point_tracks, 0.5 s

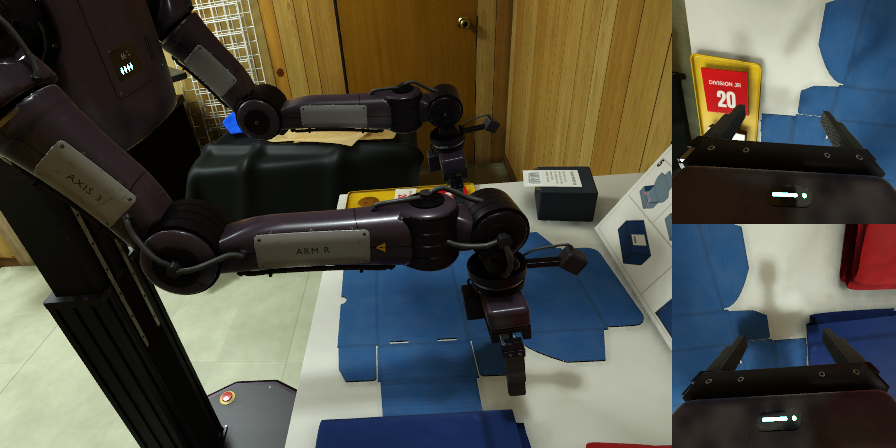R 234 176 625, 24 85 46, -8 49 -87, 110. L 260 -65 985, 26 78 58, -5 61 -79, 110. Base. Camera 1405, -15 -83 -54
0: (497.0, 281.6, 0.570)
1: (493.4, 318.6, 0.682)
2: (516.4, 388.4, 0.569)
10: (448.1, 145.1, 0.916)
11: (459.5, 210.7, 0.933)
12: (449.6, 177.6, 1.037)
base: (0.000, 0.000, 0.000)

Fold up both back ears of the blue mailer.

0: (503.6, 310.1, 0.607)
1: (494.7, 352.5, 0.702)
2: (509.5, 399.7, 0.623)
10: (457.3, 173.0, 0.937)
11: (460.0, 230.9, 0.977)
12: (453.5, 205.7, 1.046)
